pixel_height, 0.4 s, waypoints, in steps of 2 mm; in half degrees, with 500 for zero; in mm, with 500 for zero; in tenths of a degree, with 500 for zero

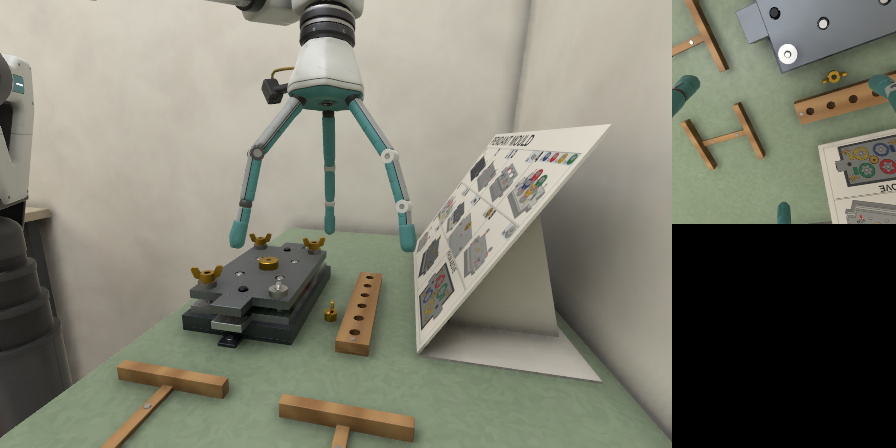R -10 103 359, 0 99 -17, 88 8 46, 175, tips 0 -96 199, 84 48 199, -83 48 200. Base. Camera 1066, 0 24 97, 100 -2 0

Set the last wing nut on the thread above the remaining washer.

R326301448496500501500i500500500m500500499 B500500500
